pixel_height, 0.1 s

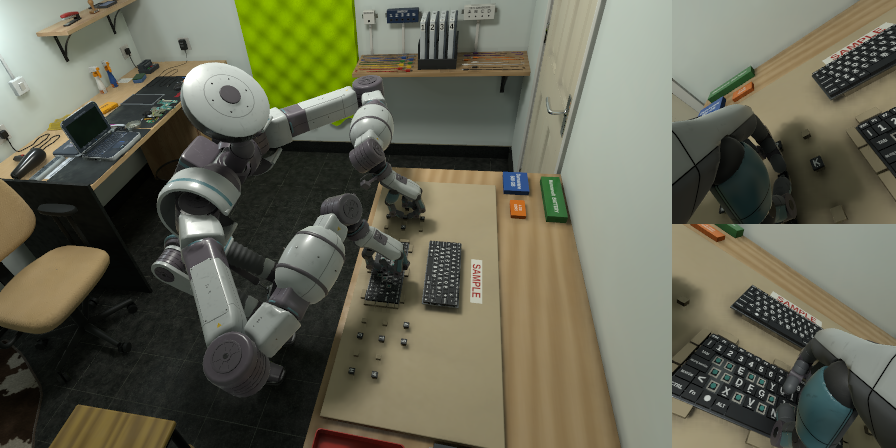R 35 937 860, -6 100 2, 94 7 -33, 5, tips 24 40 134, 26 77 136, 9 54 92. L 122 943 1100, -1 100 -1, -99 -1 14, 0, tips 24 -43 134, 27 -72 136, 9 -54 80. Camera 964, -7 65 76, 99 11 0

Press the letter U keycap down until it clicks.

R385274015500500500501t500500500i500500500m500500499 L405216021t501496498i501505498m500499499
